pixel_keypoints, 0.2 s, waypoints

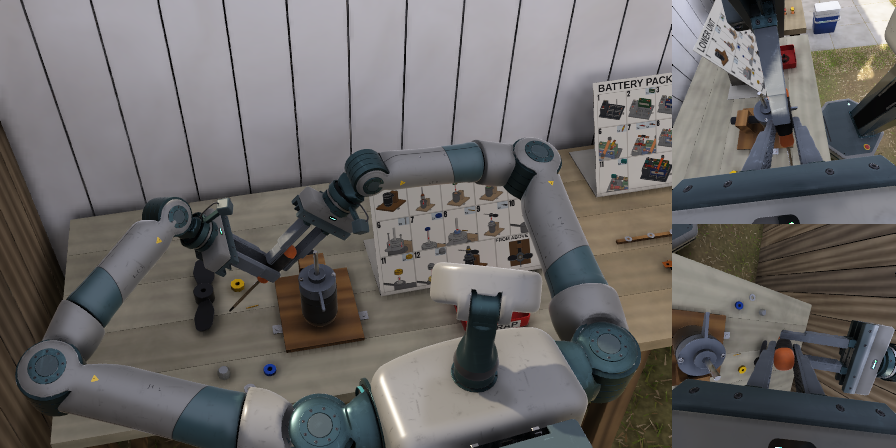R -113 72 1576, -66 65 38, -70 -36 -61, 29. L -132 89 1585, 67 39 63, 26 67 -69, 31. Camera 2287, -3 -71 -70

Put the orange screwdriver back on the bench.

R482494500447554495439549506 L389531500435569507433559494
